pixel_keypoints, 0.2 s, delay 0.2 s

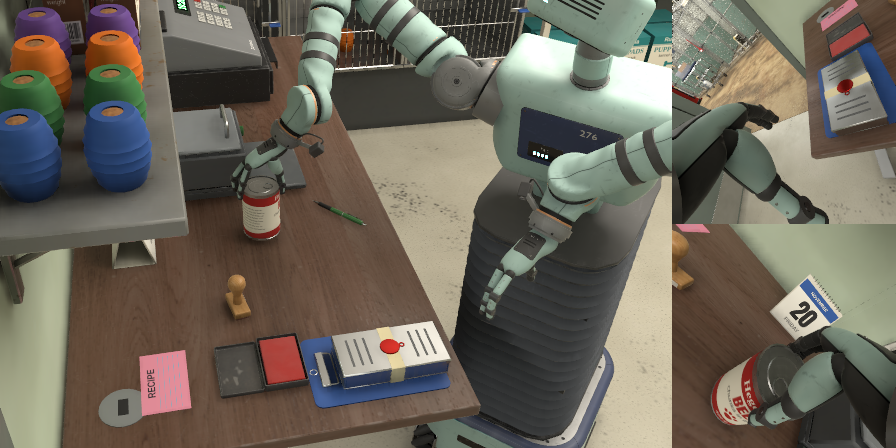R -148 -65 1498, -4 80 60, -97 11 -21, 69, tips 13 -1 105, 18 82 106, 3 80 105. L 271 112 1191, -4 80 60, 72 -40 57, 81, tips 13 20 98, 17 -99 98, 4 -100 99. Camera 961, 4 -80 -60

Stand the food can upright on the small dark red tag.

R423357492444434491406440493t501534498i499481502m501485499 L685515500t500501500i500500500m500500501
